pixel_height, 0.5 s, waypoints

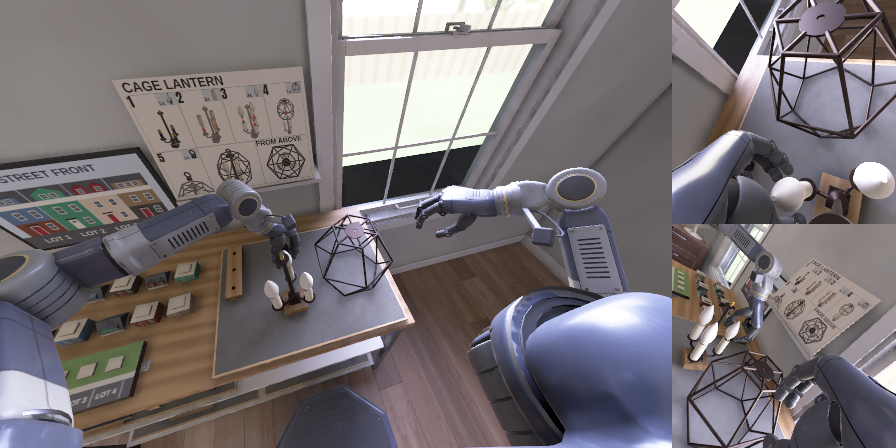R 222 393 348, -32 94 14, -86 -35 37, 36, tips 15 21 124, 23 72 125, 6 72 125, -10 40 66, -21 39 59. L -141 529 353, -4 93 -37, -43 -35 -83, 40, tips 15 -19 124, 24 -74 125, 6 -74 125, -10 -40 66, -21 -39 59. Base. Camera 706, 0 74 68, 100 0 0

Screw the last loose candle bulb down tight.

R430227313500500500499t500500500i500500500m500500500r500500500l500500499 L284258177501378500499t499500500m500500500r500500499l500500500
